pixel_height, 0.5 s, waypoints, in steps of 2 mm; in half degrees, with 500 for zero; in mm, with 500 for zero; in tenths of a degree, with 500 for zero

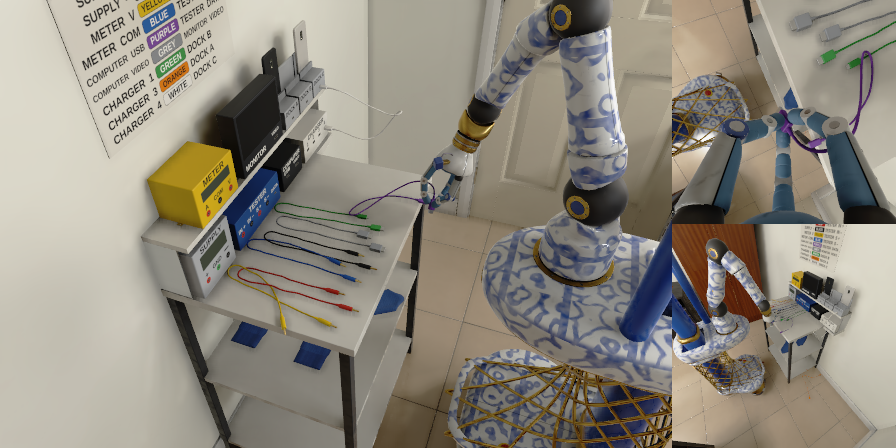R 201 854 1011, -40 89 -20, -30 8 95, 8, tips 0 -8 145, 13 6 146, -13 6 146. Base. Camera 1749, -3 67 74, 100 4 0

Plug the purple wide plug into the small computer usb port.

R395182462467573517492t500511495i477492486m522492487
